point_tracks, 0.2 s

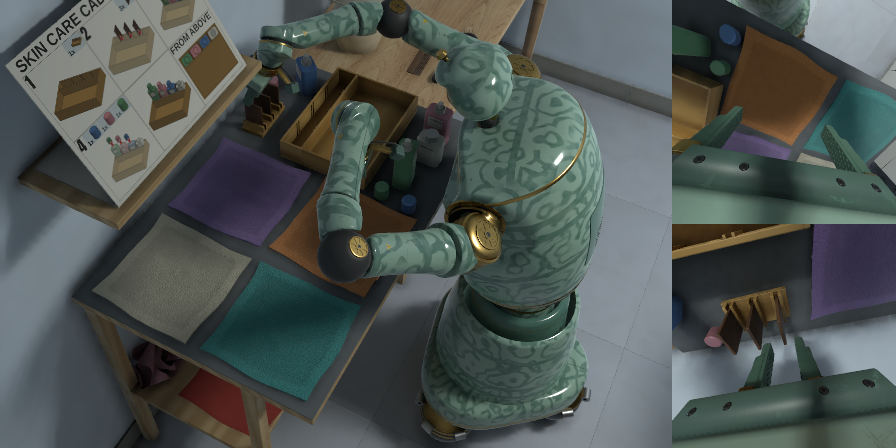R -205 -313 1954, -35 44 83, -43 71 -56, 30. L 35 -66 1681, -1 61 79, -31 75 -58, 110. Base. Camera 1481, 1 -61 -79
0: (264.5, 65.4, 1.854)
1: (255.9, 88.6, 1.968)
2: (245.9, 101.3, 1.940)
10: (353.2, 152.7, 1.585)
11: (342.5, 214.7, 1.643)
12: (360.7, 169.3, 1.718)
base: (0.000, 0.000, 0.000)

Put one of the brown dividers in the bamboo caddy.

0: (264.5, 67.9, 1.859)
1: (255.9, 90.8, 1.973)
2: (245.9, 103.6, 1.945)
10: (353.3, 152.7, 1.585)
11: (342.5, 214.7, 1.643)
12: (360.7, 169.3, 1.718)
